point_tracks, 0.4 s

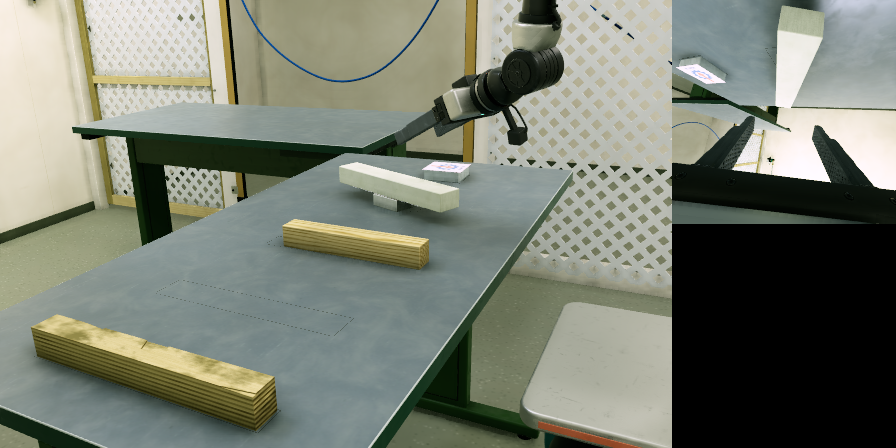R 161 -171 1205, -51 24 83, -80 23 -56, 90. Camera 1138, -4 -94 -32
0: (463.9, 106.9, 1.106)
1: (441.3, 127.5, 1.236)
2: (399.0, 136.3, 1.174)

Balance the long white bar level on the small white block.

done
